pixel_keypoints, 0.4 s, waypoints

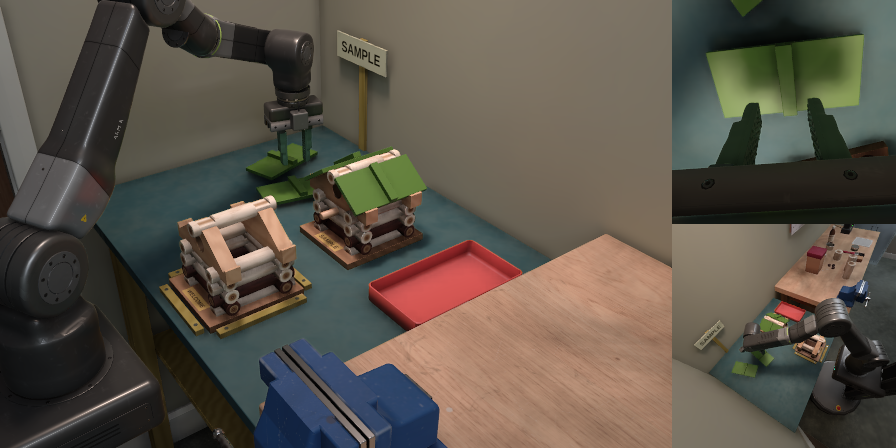R -85 -140 1469, 1 85 52, 93 -20 32, 38. Base. Camera 743, -1 -85 -52

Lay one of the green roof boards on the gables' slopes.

R458358525447440524473432524 B500500500
